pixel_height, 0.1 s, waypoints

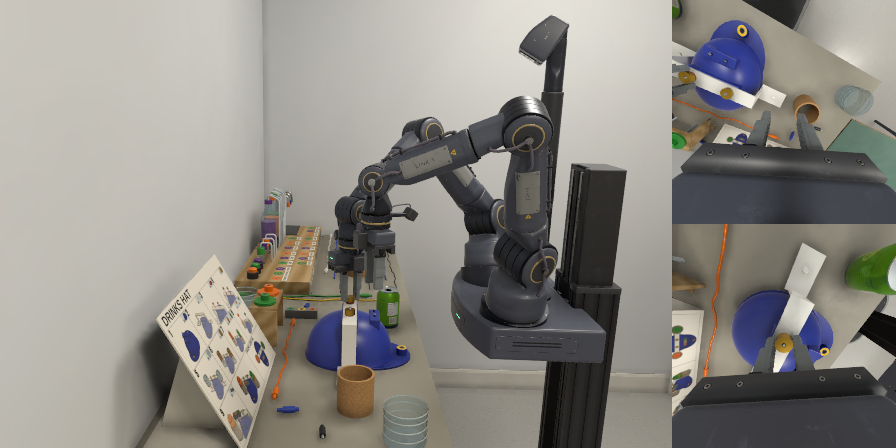R 46 503 1412, 0 100 -2, 90 1 44, 25. L 90 394 1207, 0 100 -1, 32 -1 -95, 38. Base. Camera 648, 0 22 98, 100 -2 0

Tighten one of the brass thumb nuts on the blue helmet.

R349295145500578498510 L373280254 B500500500
